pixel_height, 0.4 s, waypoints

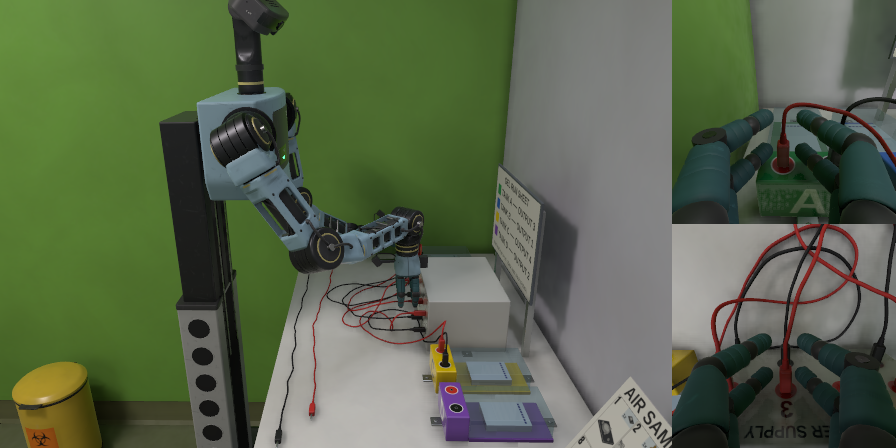R 174 665 1230, 3 100 0, 4 0 100, 22, tips 19 -19 131, 19 20 131, -19 19 132, -19 -19 131. L 248 662 1679, 100 4 -3, -3 1 -100, 20, tips 19 19 131, 19 -17 131, -19 -19 131, -19 19 131. Base. Camera 763, -1 34 94, 100 2 0

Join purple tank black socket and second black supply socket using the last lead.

R392289144505511504498t500500500i500499500m500500499r500500500 L391235106516510507501t500500500i500500500m500500500r500500500
